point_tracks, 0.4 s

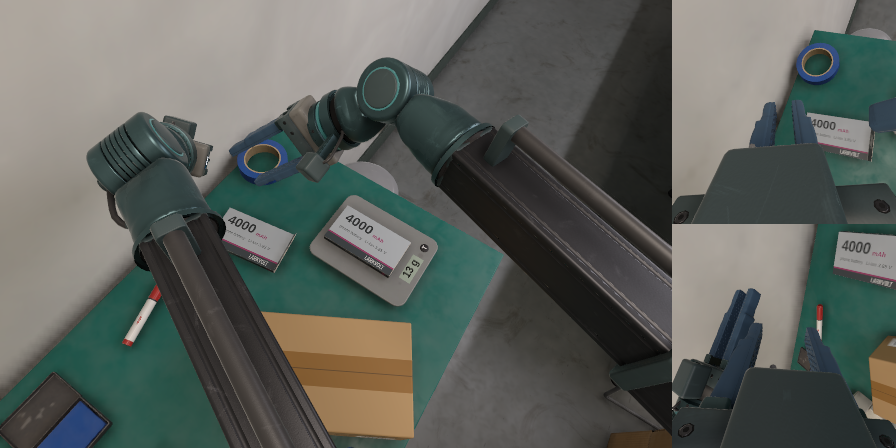R -119 -85 582, -77 22 60, 55 71 44, 44. L -211 -113 615, -12 -22 97, 95 25 17, 16. Camera 1545, 4 -49 -87
0: (313.2, 132.7, 0.510)
1: (235.7, 144.8, 0.567)
2: (264.7, 179.9, 0.596)
10: (172.4, 151.4, 0.499)
11: (205.9, 150.8, 0.618)
12: (181.8, 144.1, 0.612)

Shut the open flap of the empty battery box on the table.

0: (313.4, 156.5, 0.551)
1: (241.0, 165.5, 0.608)
2: (267.9, 197.4, 0.636)
10: (183.2, 173.7, 0.540)
11: (212.6, 169.2, 0.660)
12: (190.1, 163.1, 0.654)
